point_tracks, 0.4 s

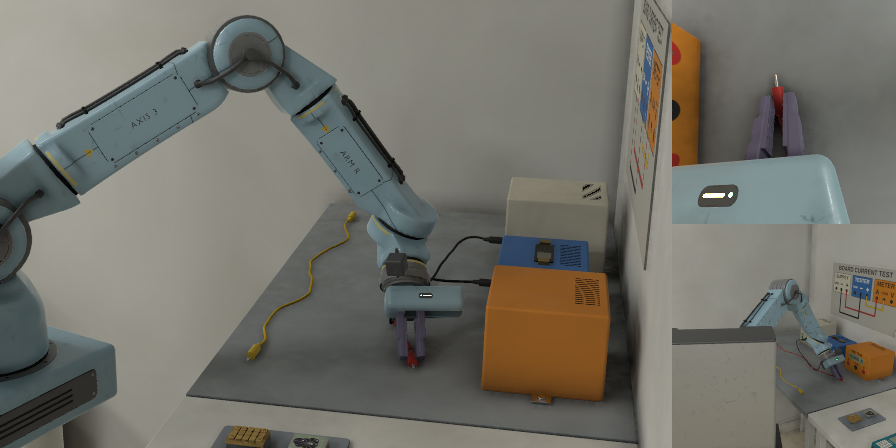R 96 168 1475, 1 89 -46, -100 -1 -4, 10. Base. Camera 1417, 1 -95 -30
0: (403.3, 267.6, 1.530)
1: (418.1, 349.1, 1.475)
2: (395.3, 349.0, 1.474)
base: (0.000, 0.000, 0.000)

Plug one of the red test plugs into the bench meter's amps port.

0: (371.3, 253.9, 1.451)
1: (393.3, 339.7, 1.404)
2: (378.2, 340.6, 1.399)
